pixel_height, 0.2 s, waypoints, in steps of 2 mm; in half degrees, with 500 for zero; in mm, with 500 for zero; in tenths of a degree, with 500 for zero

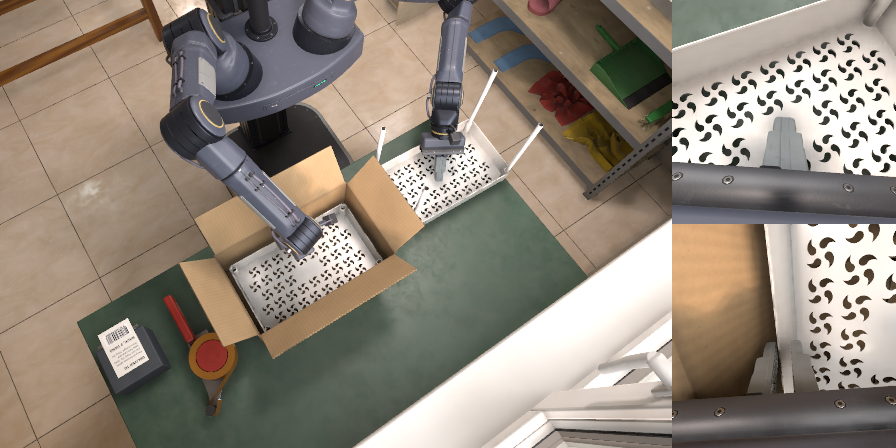R -90 1230 430, -20 93 31, 49 37 -79, 13. L 316 1267 622, 3 79 -62, -100 0 -4, 0. Base. Camera 2074, 2 94 35, 100 -3 0

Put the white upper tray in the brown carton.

R288235421502500501501 L437178397502500501500 B500500500
